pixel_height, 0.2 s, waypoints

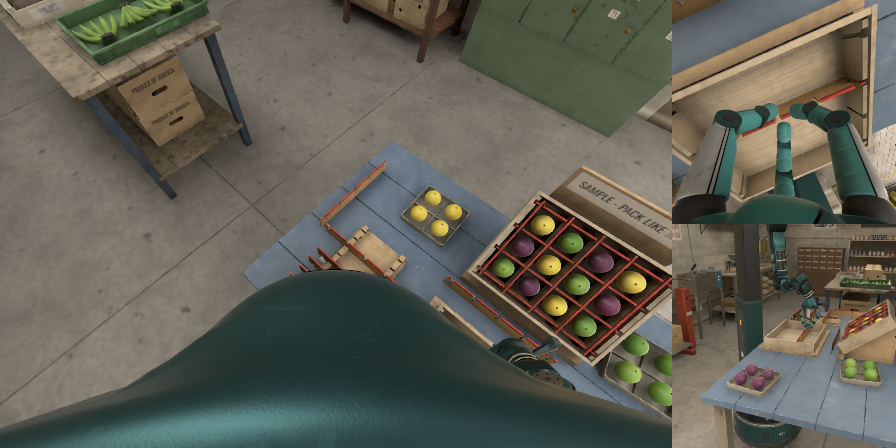R 363 766 18, 15 98 -14, -8 -12 -99, 17, tips 0 -17 153, 15 8 152, -14 8 152. Base. Camera 868, 0 88 47, 100 0 0

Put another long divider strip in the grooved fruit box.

R502355099486437501501t500500500i501501499m500500500 B500500500
